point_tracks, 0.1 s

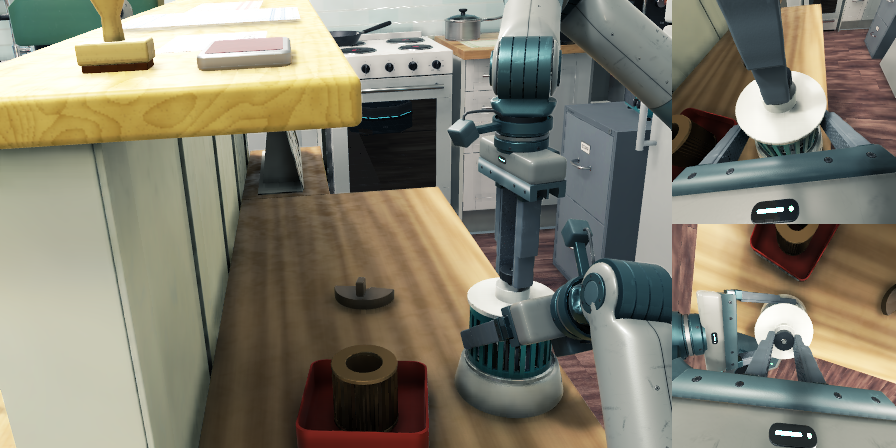R 230 60 877, 5 93 37, -27 -34 90, 33. L 232 143 914, -21 27 94, 95 -16 26, 106. Camera 562, -5 -93 -36
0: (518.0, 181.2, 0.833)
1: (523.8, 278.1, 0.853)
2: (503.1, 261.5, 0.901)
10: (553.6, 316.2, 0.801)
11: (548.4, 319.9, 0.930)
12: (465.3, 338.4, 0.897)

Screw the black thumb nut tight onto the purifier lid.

0: (517.7, 182.0, 0.832)
1: (510.9, 278.4, 0.856)
2: (515.1, 262.8, 0.897)
10: (553.5, 316.1, 0.801)
11: (546.6, 320.2, 0.929)
12: (467.0, 338.0, 0.898)
